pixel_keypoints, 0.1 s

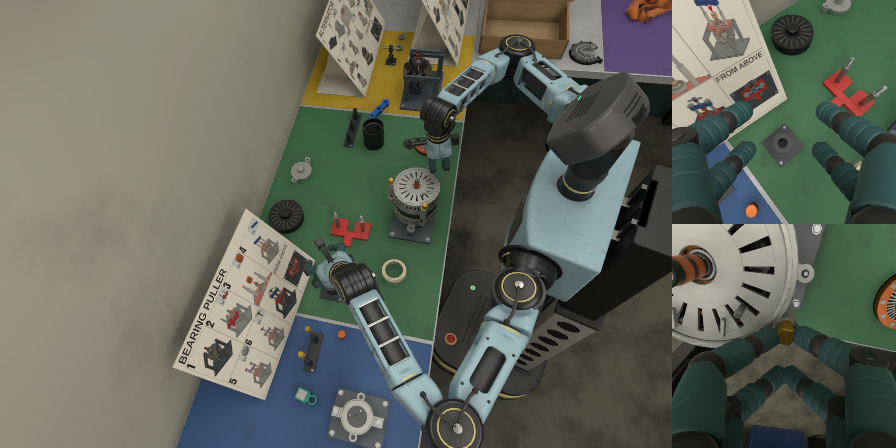R 294 -170 1217, 21 46 86, 0 -88 47, 8, tips 18 -10 131, 19 14 130, -19 5 130, -19 -5 130. L -29 94 1051, -30 -11 95, 81 -56 19, 47, tips 19 32 131, 19 -32 131, -19 -32 131, -19 32 131. Base. Camera 1198, -12 -46 -88

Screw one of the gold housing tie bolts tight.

R601371499601415501601406497t501511495i499482492m500484491r500516491 L502571500t500500500i500500500m500500500r500500500
